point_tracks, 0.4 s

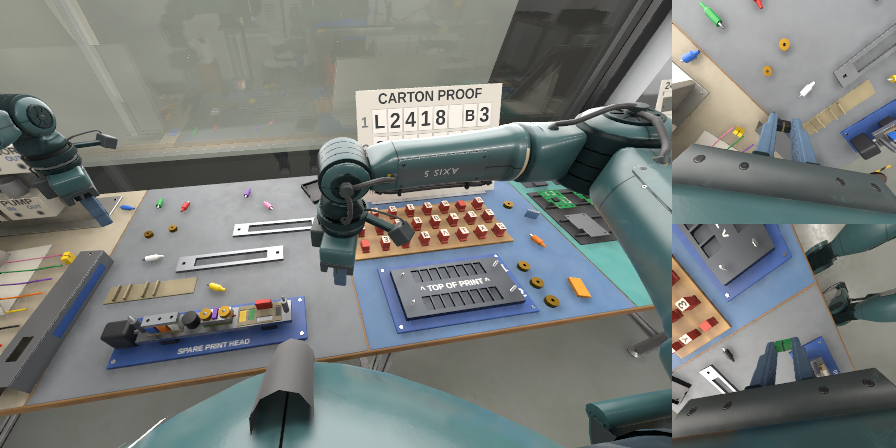R 10 84 462, 1 71 70, -16 70 -70, 21. L -487 -16 549, -1 72 70, 70 50 -51, 19. Base. Head -8 45. Camera 1307, 0 -71 -71
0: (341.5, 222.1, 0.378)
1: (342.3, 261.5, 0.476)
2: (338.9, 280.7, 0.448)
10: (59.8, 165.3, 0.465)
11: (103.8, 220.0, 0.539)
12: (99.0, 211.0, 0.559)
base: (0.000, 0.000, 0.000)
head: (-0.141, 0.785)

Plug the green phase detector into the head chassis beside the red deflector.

0: (255.9, 232.6, 0.353)
1: (272.2, 276.4, 0.445)
2: (270.7, 286.9, 0.431)
10: (59.6, 165.4, 0.465)
11: (102.5, 217.8, 0.544)
12: (100.1, 213.2, 0.554)
